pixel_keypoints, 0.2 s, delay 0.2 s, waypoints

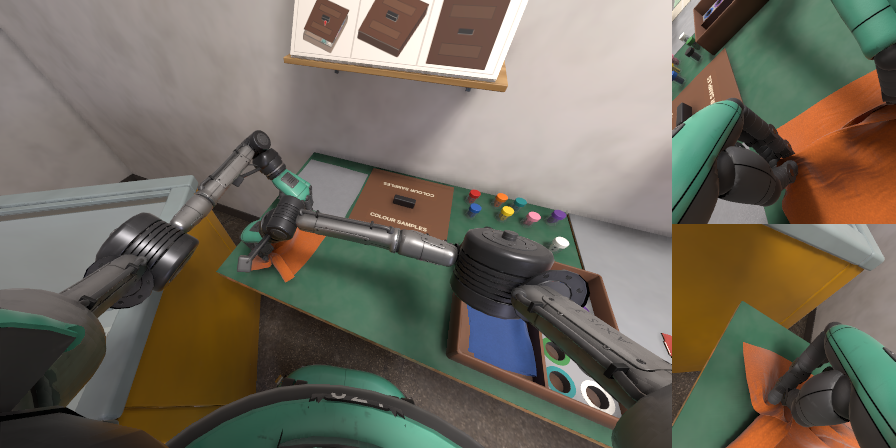R -186 82 581, 1 62 78, -88 -36 31, 0, tips 8 52 119, 19 40 121, 5 58 126, -12 47 122, -27 49 109. L -112 -26 669, 2 63 78, -89 -35 30, 0, tips 17 -46 122, 20 -57 127, 4 -50 123, -13 -47 121, -27 -50 110. Base. Head 8 46. Camera 560, -1 -62 -78

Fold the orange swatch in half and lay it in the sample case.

R412497469429544474423539474t509511495i501495497m500491495r500500500l499501500 L454433476458479480464482479t501484492i499519492m500502499r500500500l500500500 B500499500 E500500
